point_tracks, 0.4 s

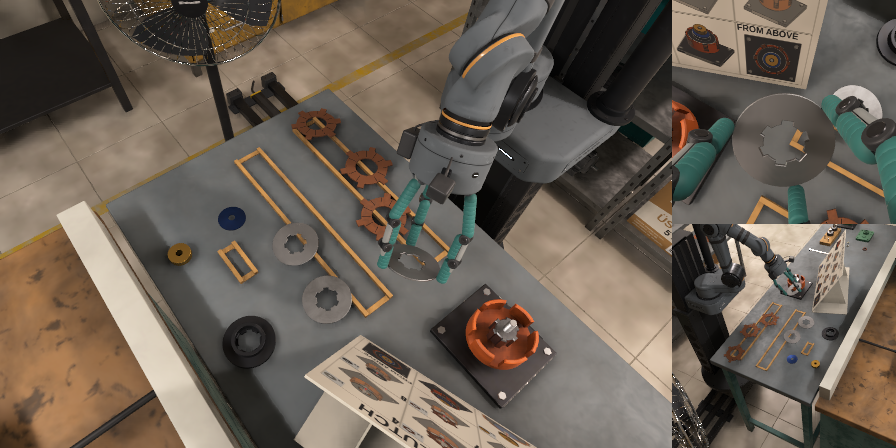R 116 51 675, -21 82 52, -90 5 -44, 87. Base. Camera 752, 3 -52 -85
0: (438.6, 187.5, 0.612)
1: (440.5, 254.1, 0.698)
2: (381.7, 259.7, 0.652)
base: (0.000, 0.000, 0.000)

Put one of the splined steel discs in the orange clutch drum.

0: (498.2, 228.8, 0.581)
1: (497.3, 279.5, 0.679)
2: (445.6, 299.7, 0.641)
